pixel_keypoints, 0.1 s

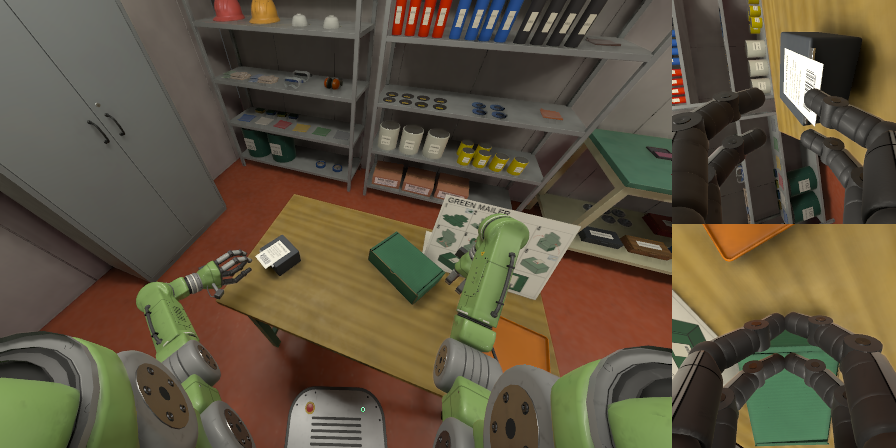R 381 186 702, 0 66 75, -81 44 -38, 0, tips 18 -5 146, 18 8 146, -18 6 146, -18 -7 146. L -321 136 794, 68 -27 68, -25 79 56, 29, tips 19 22 146, 18 -22 146, -18 -22 146, -18 22 147. Base. Camera 823, 0 -65 -76

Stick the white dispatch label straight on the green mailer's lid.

R637557500t500502499i500497498m500497499r500503498 L379582541413569539414553534t500500500i500500500m500500500r500500500 B500500500
